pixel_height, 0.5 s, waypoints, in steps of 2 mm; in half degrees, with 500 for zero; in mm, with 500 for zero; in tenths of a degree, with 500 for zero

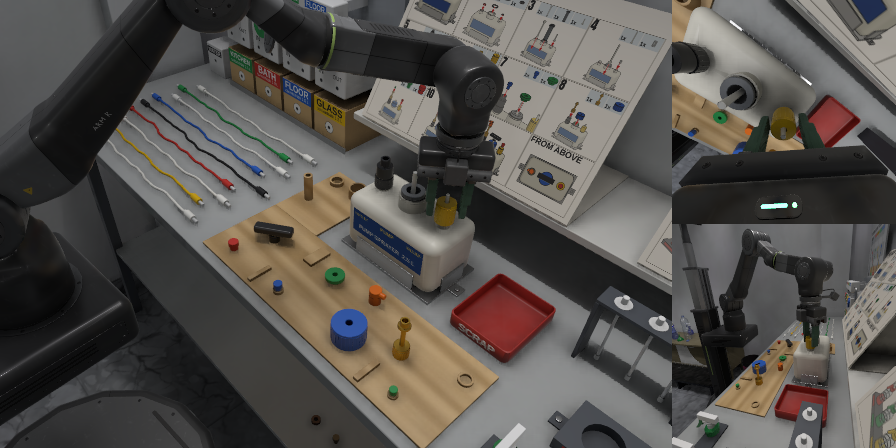R 187 574 721, 0 100 0, 99 0 -13, 41. Base. Camera 1510, 1 65 76, 100 -1 0

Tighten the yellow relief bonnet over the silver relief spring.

R445207468500373500500 B500500500
